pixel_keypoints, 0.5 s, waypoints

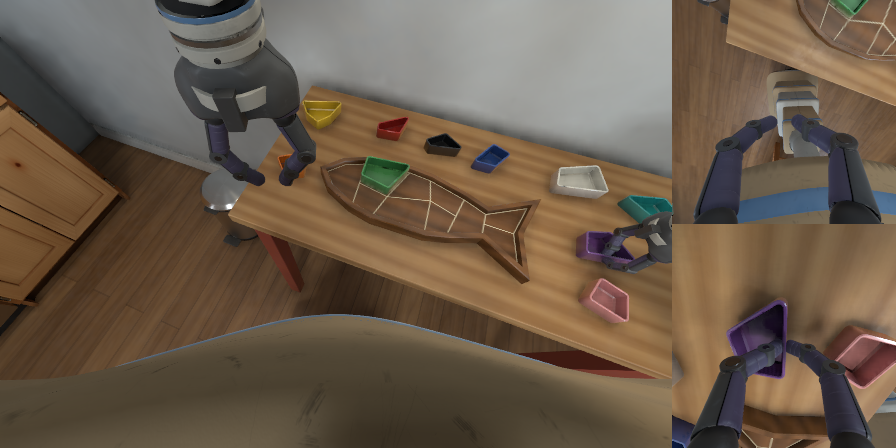R 591 70 590, 1 42 91, -25 88 -40, 0, tips 0 -7 145, 0 7 145. L -77 -57 318, 0 46 89, 100 0 0, 16, tips 0 17 146, 0 -16 147. Base. Head 0 63. Camera 1452, 0 -45 -89

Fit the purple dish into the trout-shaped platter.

R845506451780533461781547461t500529482i500462471 L401285500451426499417426500i500500500
